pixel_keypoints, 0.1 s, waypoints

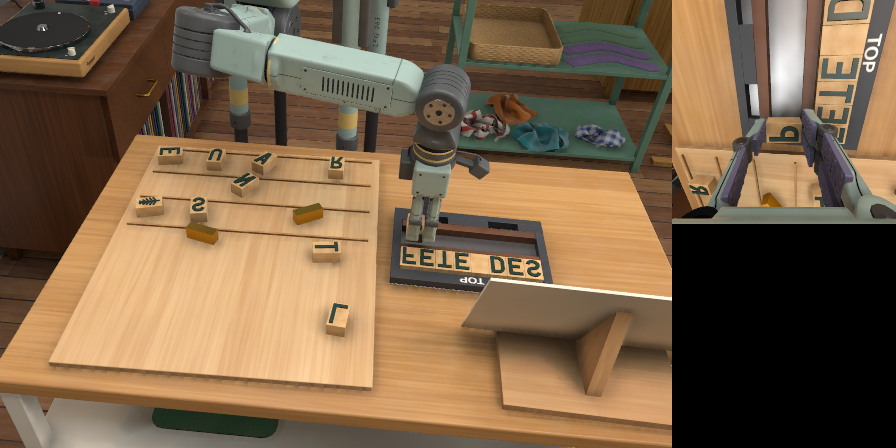R 141 -7 1066, -2 67 74, -12 73 -67, 44. Base. Camera 728, 3 -77 -64

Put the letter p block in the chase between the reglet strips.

R590414511582480504581517506 B500500500
